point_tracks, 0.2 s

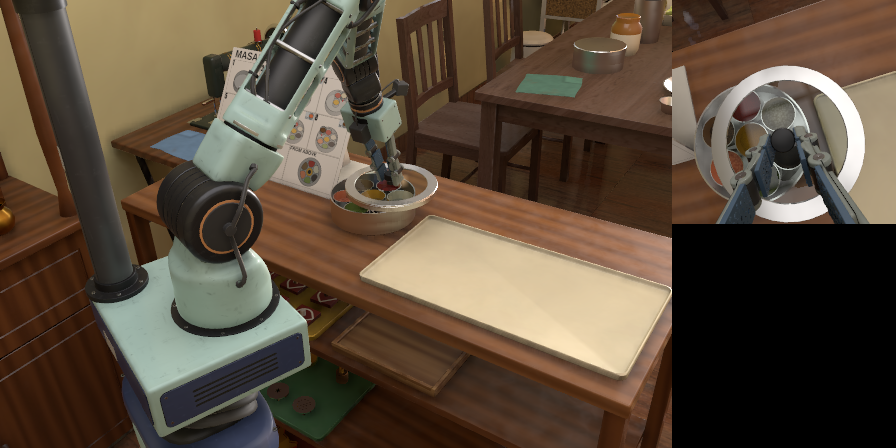R 109 -106 1415, 28 65 71, 77 29 -57, 26. Base. Camera 1617, -6 -86 -51
0: (373.9, 128.2, 1.330)
1: (378.6, 168.9, 1.428)
2: (396.9, 174.5, 1.402)
base: (0.000, 0.000, 0.000)

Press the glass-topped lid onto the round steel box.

0: (360.4, 125.9, 1.361)
1: (370.2, 167.2, 1.452)
2: (378.0, 169.3, 1.441)
